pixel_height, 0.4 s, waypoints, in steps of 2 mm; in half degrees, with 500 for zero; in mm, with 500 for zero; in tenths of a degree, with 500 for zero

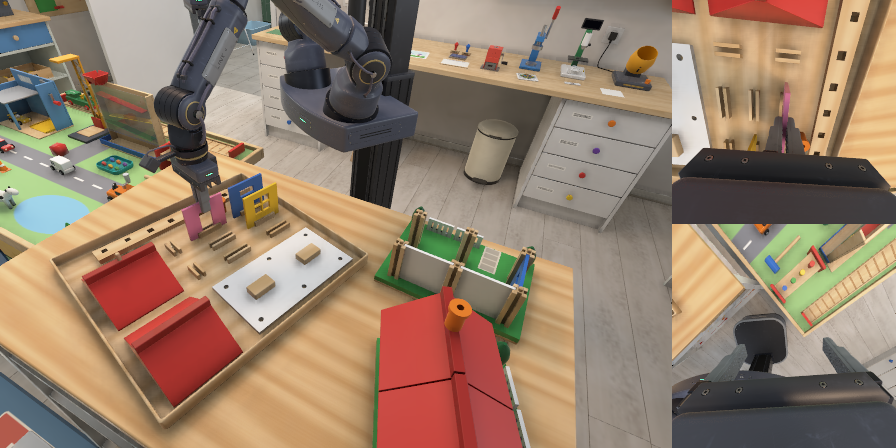R -400 295 1214, 0 100 0, -49 0 87, 110. L -276 502 643, -1 100 0, -74 0 67, 5. Base. Camera 1345, 3 65 76, 100 -4 0

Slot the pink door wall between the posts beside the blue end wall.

R201036525500500500500 L206180455500505500495 B500500500
